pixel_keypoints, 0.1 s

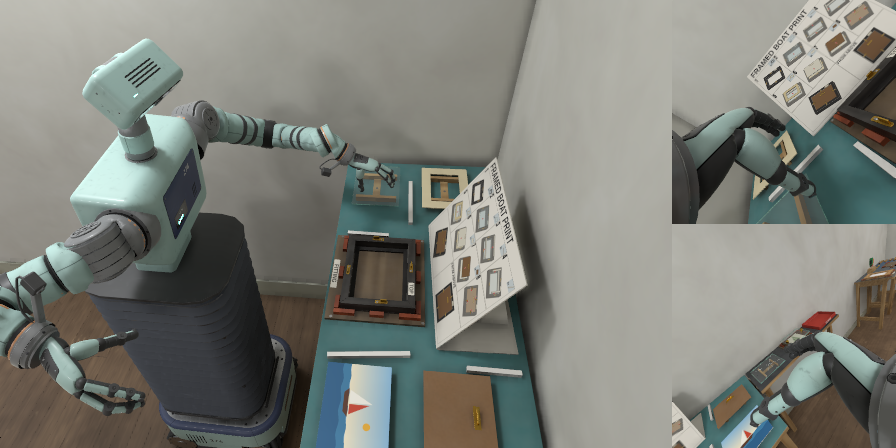R -279 196 652, 85 5 52, 34 70 -63, 81, tips 13 -10 103, 18 89 104, 3 90 105. L 118 -110 1369, 36 71 61, -91 13 40, 79, tips 13 7 104, 18 -85 105, 3 -85 105. Base. Camera 1017, -4 -71 -70

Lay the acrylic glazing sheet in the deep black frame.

R196723500 L519392521524443515547435521t500486500i500513500m500512500 B500500500
